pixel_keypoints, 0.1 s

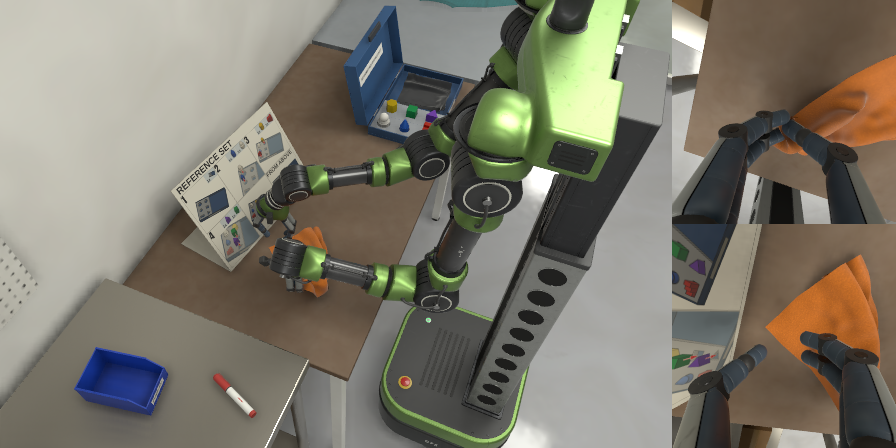R -171 28 1612, 1 62 79, 99 9 -8, 36, tips 0 -27 146, 12 26 147, -12 26 147. L -104 158 1488, 1 62 78, 2 -78 62, 0, tips 0 7 144, 12 -2 146, -12 -4 146. Base. Camera 1363, -1 -62 -78

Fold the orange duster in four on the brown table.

R435476508429514508449518507t500500500i500500500m500500500 L457549500t500481489i500515492m500516492 B500500500
